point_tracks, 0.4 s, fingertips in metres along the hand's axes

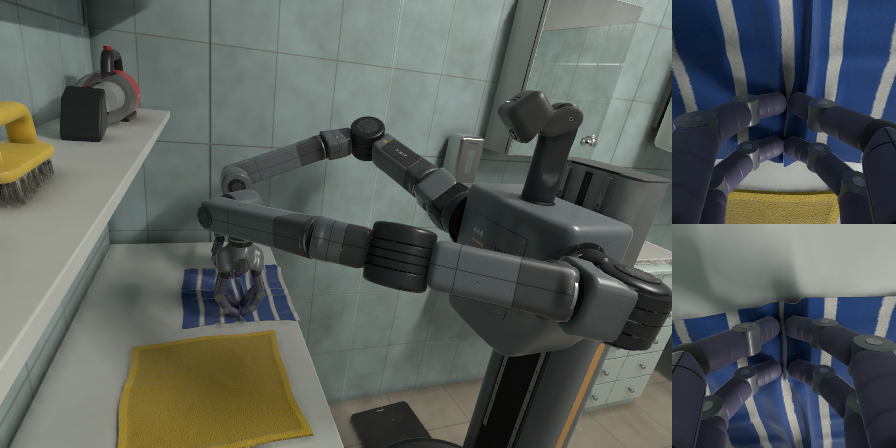R -309 134 1167, -12 93 35, 97 3 25, 3, tips 22 -13 174, 22 10 174, -22 13 173, -22 -12 174. L -247 210 988, -11 93 35, 95 -1 32, 1, tips 22 12 173, 22 -8 172, -22 -9 172, -22 9 172. Camera 1445, 11 -93 -35
0: (233.1, 230.9, 1.125)
1: (228.1, 267.8, 1.164)
2: (236.1, 267.8, 1.170)
3 thumb: (0.022, -0.013, 0.174)
4 index: (0.022, 0.010, 0.174)
5 middle: (-0.022, 0.013, 0.173)
6 ring: (-0.022, -0.012, 0.174)
10: (239.1, 263.3, 0.947)
11: (242.0, 305.3, 0.992)
12: (233.7, 305.9, 0.985)
13 thumb: (0.022, 0.012, 0.173)
14 index: (0.022, -0.008, 0.172)
15 middle: (-0.022, -0.009, 0.172)
16 ring: (-0.022, 0.009, 0.172)

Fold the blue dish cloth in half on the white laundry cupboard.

0: (233.4, 228.7, 1.123)
1: (228.7, 265.7, 1.162)
2: (236.1, 265.7, 1.168)
3 thumb: (0.022, -0.011, 0.175)
5 middle: (-0.022, 0.013, 0.174)
10: (239.5, 261.5, 0.945)
11: (242.2, 303.6, 0.990)
12: (234.1, 304.2, 0.983)
13 thumb: (0.022, 0.010, 0.173)
14 index: (0.022, -0.005, 0.172)
15 middle: (-0.022, -0.006, 0.172)
16 ring: (-0.022, 0.006, 0.172)
